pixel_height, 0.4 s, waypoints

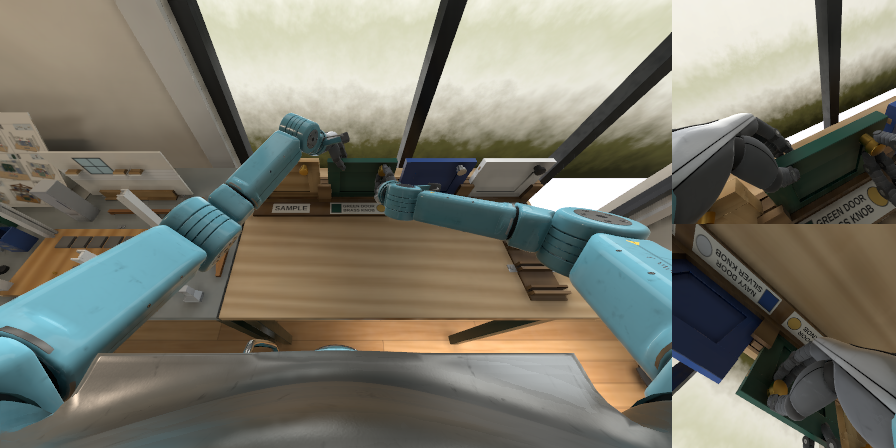R 141 469 498, 0 -1 100, -14 99 1, 19, tips 15 30 124, 23 63 125, 6 64 125. L 19 461 534, 42 91 0, 0 0 -100, 13, tips 15 -33 125, 25 -60 126, 7 -61 125. Base. Head 0 56. Camera 632, 0 83 56, 100 0 0

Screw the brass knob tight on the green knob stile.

R382172163500499601486t502514496i499495499m500495498 L341162170501500500487t503471488i496516493m499512495 B500501500
